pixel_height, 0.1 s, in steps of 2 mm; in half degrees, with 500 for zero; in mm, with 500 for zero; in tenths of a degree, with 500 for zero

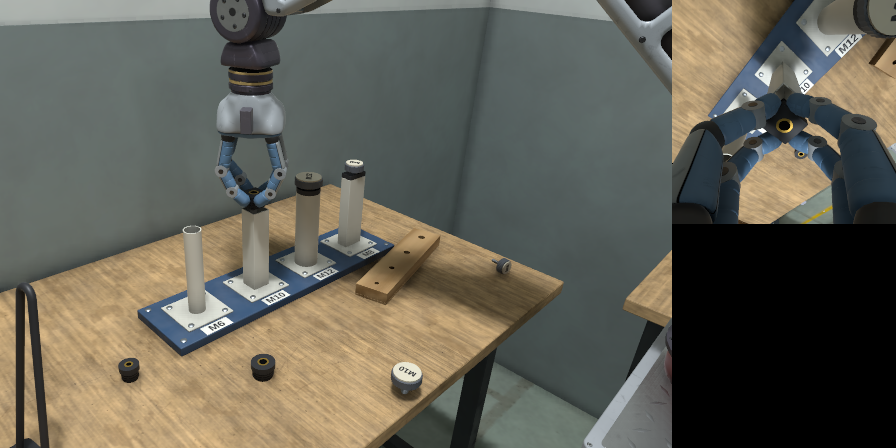R -104 320 750, 1 100 -1, 100 -1 -1, 4, tips 19 -10 145, 18 10 146, -18 11 146, -18 -10 146. Base. Camera 1261, 2 44 90, 100 -6 0

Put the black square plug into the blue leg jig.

R253192469500500500496t499511495i500482492m500482492r500518491
